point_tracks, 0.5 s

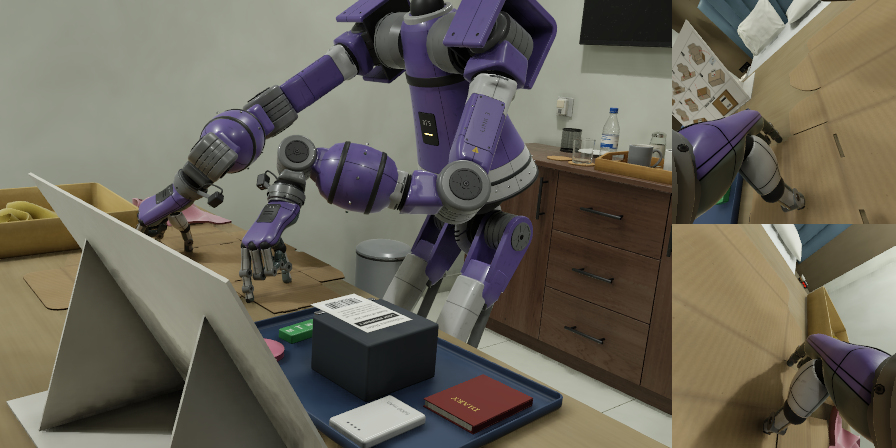R -336 47 1372, -7 78 62, -98 8 -21, 57, tips 15 -1 125, 13 99 124, 6 44 74, -10 40 66. L -113 103 1189, 14 97 21, 55 -25 80, 56, tips 15 0 124, 15 -98 125, 6 -43 75, -10 -40 66. Base. Camera 417, 4 -97 -25
0: (156.6, 197.8, 1.297)
1: (182.3, 245.6, 1.380)
2: (141.4, 248.9, 1.364)
3: (0.015, -0.001, 0.125)
4: (0.013, 0.099, 0.124)
5: (0.006, 0.044, 0.074)
6: (-0.010, 0.040, 0.066)
10: (256.7, 214.7, 1.164)
11: (282.0, 277.0, 1.219)
12: (253.5, 291.4, 1.158)
13: (0.015, 0.000, 0.124)
14: (0.015, -0.098, 0.125)
15: (0.006, -0.043, 0.075)
16: (-0.010, -0.040, 0.066)
base: (0.000, 0.000, 0.000)

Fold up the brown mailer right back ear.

0: (165.0, 200.0, 1.295)
1: (186.9, 247.7, 1.377)
2: (154.6, 251.0, 1.364)
4: (0.018, 0.087, 0.127)
5: (0.006, 0.044, 0.073)
6: (-0.010, 0.041, 0.066)
10: (266.5, 219.1, 1.160)
11: (291.7, 280.6, 1.216)
12: (266.0, 295.4, 1.159)
13: (0.015, 0.000, 0.125)
14: (0.015, -0.089, 0.126)
